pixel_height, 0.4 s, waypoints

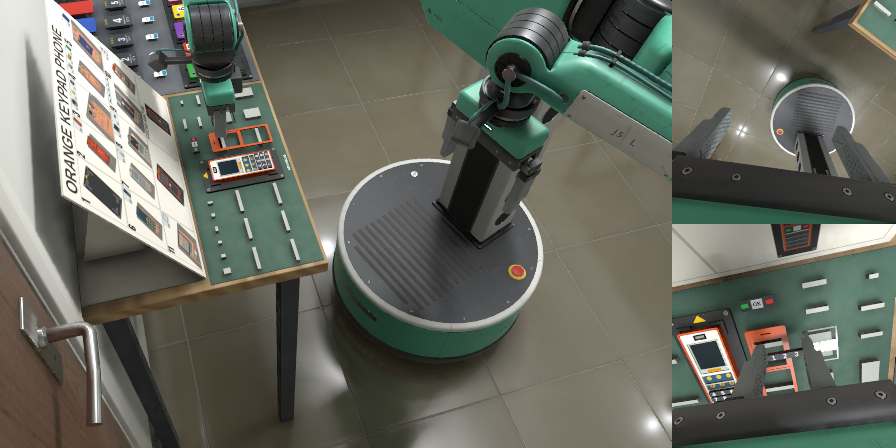R -159 852 844, -2 100 0, -29 -1 96, 37. L 238 642 560, 0 100 0, -61 0 79, 110. Base. Camera 893, 6 81 59, 100 -7 0

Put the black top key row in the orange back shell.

R242147041500500500498 L479174252500500500500 B500500500
